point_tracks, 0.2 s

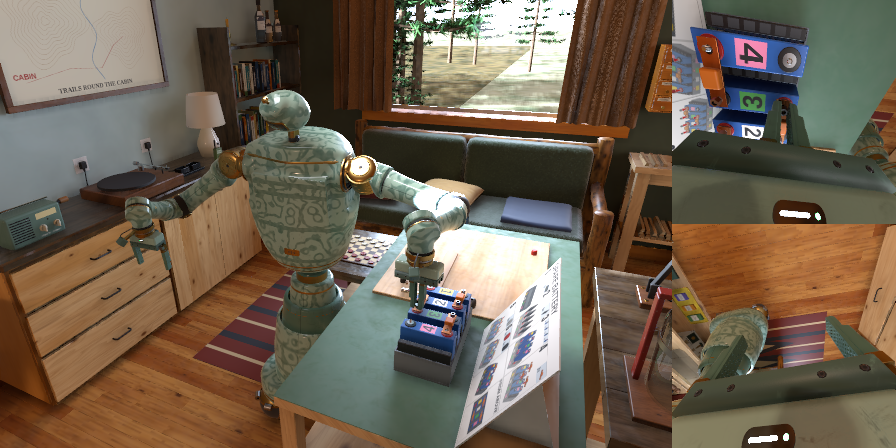R -632 136 1559, 5 87 49, -93 -14 33, 110. L 206 201 1139, 3 91 40, -85 -19 49, 9. Base. Camera 802, -2 -91 -41
0: (144.2, 232.4, 1.500)
1: (168.2, 265.2, 1.538)
2: (138.4, 259.0, 1.581)
10: (418.5, 260.4, 1.091)
11: (410.9, 300.5, 1.146)
12: (421.7, 303.6, 1.132)
base: (0.000, 0.000, 0.000)

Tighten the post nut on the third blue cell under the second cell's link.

0: (144.3, 232.3, 1.501)
1: (168.3, 265.1, 1.538)
2: (138.5, 258.9, 1.582)
10: (418.6, 260.0, 1.092)
11: (413.4, 299.9, 1.148)
12: (419.2, 303.3, 1.133)
